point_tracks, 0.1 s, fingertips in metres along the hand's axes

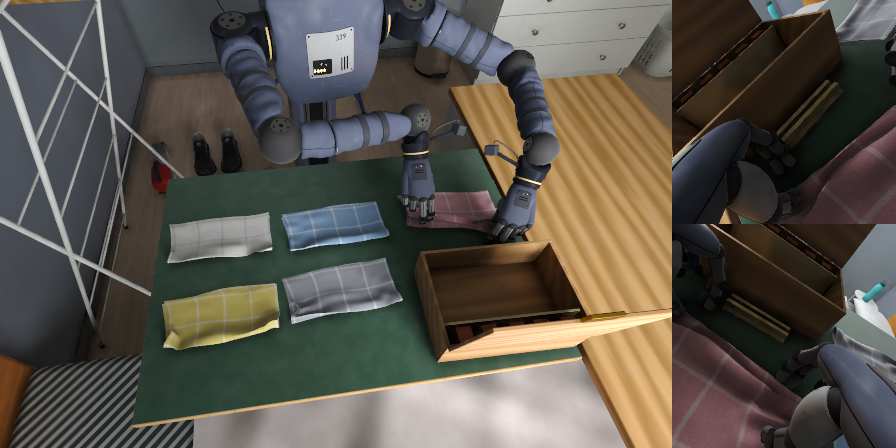R 219 -41 968, 11 58 81, 3 81 -58, 52, tips 15 13 124, 24 80 125, 6 80 125, -10 40 66, -21 39 59. L 387 21 945, -14 59 80, 28 -75 60, 24, tips 15 -27 124, 24 -66 126, 6 -66 125, -10 -40 66, -21 -39 60. Base. Camera 799, 0 -58 -82
0: (425.0, 174.4, 0.871)
1: (419.0, 195.7, 0.989)
2: (423.7, 218.1, 0.947)
3 thumb: (0.015, 0.013, 0.124)
4 index: (0.024, 0.080, 0.125)
5 middle: (0.006, 0.080, 0.125)
6 ring: (-0.010, 0.040, 0.066)
7 little: (-0.021, 0.039, 0.059)
10: (516.5, 200.6, 0.849)
11: (491.7, 224.7, 0.958)
12: (491.2, 238.3, 0.932)
13 thumb: (0.015, -0.027, 0.124)
14 index: (0.024, -0.066, 0.126)
15 middle: (0.006, -0.066, 0.125)
16 ring: (-0.010, -0.040, 0.066)
17 little: (-0.021, -0.039, 0.060)
base: (0.000, 0.000, 0.000)

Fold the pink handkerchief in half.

0: (424.2, 176.5, 0.878)
1: (418.4, 197.4, 0.996)
2: (423.0, 219.7, 0.954)
6 ring: (-0.010, 0.041, 0.066)
7 little: (-0.022, 0.039, 0.059)
10: (516.3, 201.1, 0.852)
11: (491.6, 224.1, 0.962)
12: (491.0, 239.4, 0.933)
13 thumb: (0.014, -0.022, 0.125)
14 index: (0.024, -0.066, 0.125)
17 little: (-0.022, -0.039, 0.059)
